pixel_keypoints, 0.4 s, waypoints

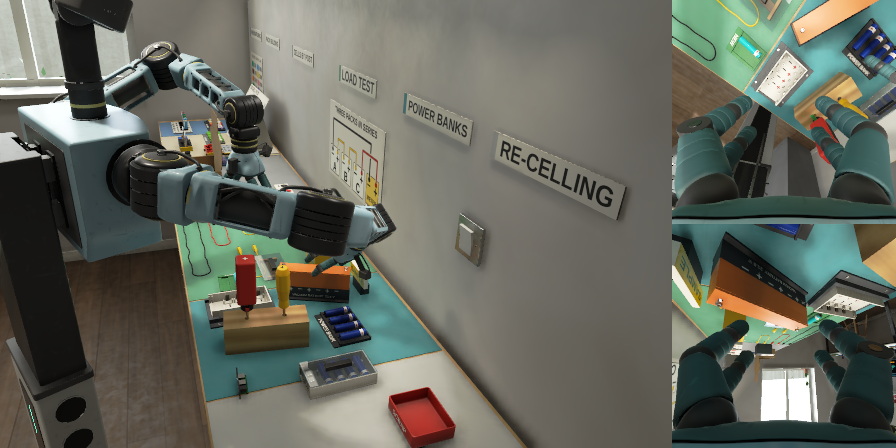R -23 89 1254, -49 40 78, -76 25 -60, 69, tips 19 -42 131, 19 43 131, -19 42 131, -19 -42 131. L -211 -46 1215, -5 90 43, 85 26 -46, 62, tips 19 39 131, 19 -39 131, -19 -39 131, -19 39 131. Base. Camera 762, 3 -91 -42

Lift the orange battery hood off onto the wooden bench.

R514525500503545500475561500t500500500i500500500m500500500r500500500 L409397499425477498396462501t500500500i500500500m500500500r500500500 B500480567
